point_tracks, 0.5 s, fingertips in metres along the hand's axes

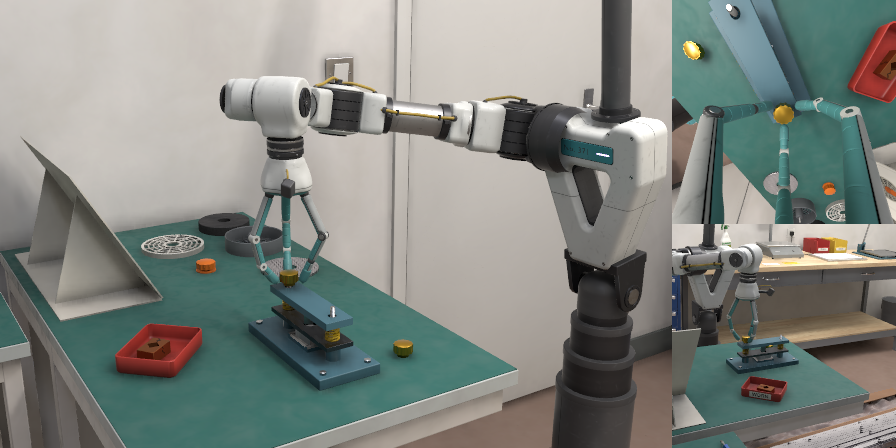R -80 84 1396, 1 95 30, -91 -12 40, 39, tips 0 -26 199, 23 13 199, -22 13 200. Camera 607, -1 -95 -30
0: (285.8, 204.2, 1.360)
1: (303.4, 275.3, 1.384)
2: (272.1, 270.3, 1.408)
3 thumb: (0.000, -0.026, 0.199)
4 index: (0.023, 0.013, 0.199)
5 middle: (-0.022, 0.013, 0.200)

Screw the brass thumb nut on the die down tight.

0: (285.9, 204.1, 1.360)
1: (300.5, 268.1, 1.416)
2: (274.4, 277.2, 1.375)
3 thumb: (0.000, -0.025, 0.199)
4 index: (0.022, 0.013, 0.199)
